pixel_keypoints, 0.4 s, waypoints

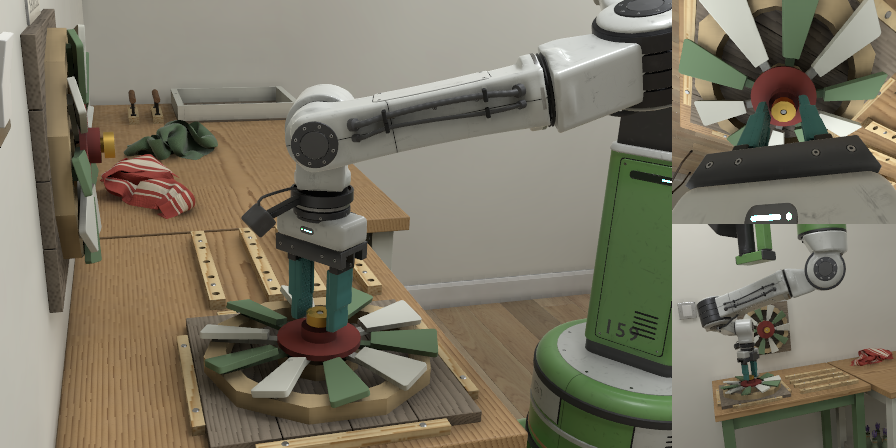R -19 102 925, -3 94 33, -78 -23 58, 42. Base. Camera 483, 2 -94 -33

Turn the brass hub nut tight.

R491442492509604488464579493 B500500500
